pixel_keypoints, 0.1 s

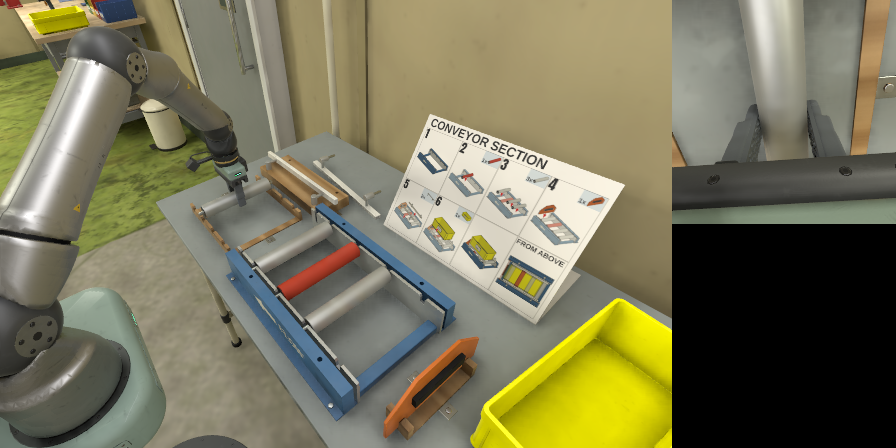R -278 -73 1054, 7 76 65, -61 -48 63, 37. Base. Camera 657, -6 -76 -65

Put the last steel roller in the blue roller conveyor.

R392391457406455463400444457 B500500500
